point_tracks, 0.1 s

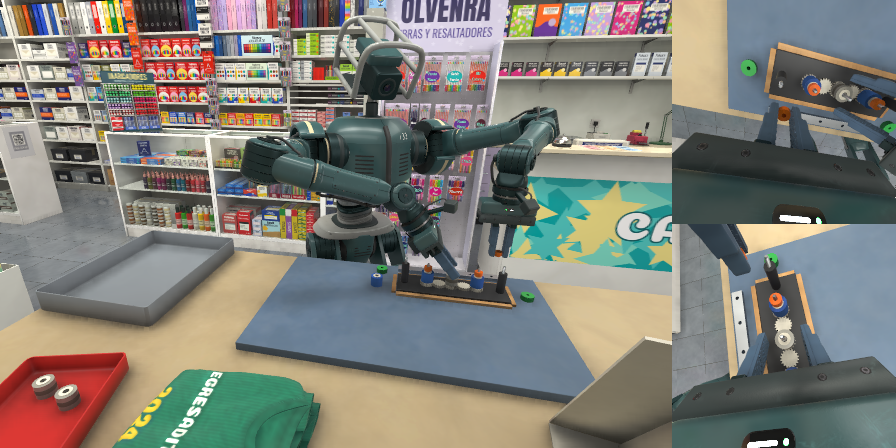R 268 102 805, 62 77 14, -21 34 -92, 46. L 373 62 799, -1 94 35, -98 -8 19, 17. Base. Camera 454, 1 -94 -35
0: (420.7, 226.9, 0.788)
1: (449.8, 260.9, 0.835)
2: (452.4, 273.8, 0.775)
10: (506.9, 199.7, 0.757)
11: (489.0, 249.2, 0.803)
12: (506.1, 250.7, 0.795)
base: (0.000, 0.000, 0.000)

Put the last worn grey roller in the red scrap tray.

0: (420.0, 233.7, 0.793)
1: (449.2, 267.0, 0.840)
2: (451.8, 280.1, 0.780)
10: (507.6, 199.7, 0.757)
11: (493.6, 249.5, 0.801)
12: (503.0, 250.3, 0.797)
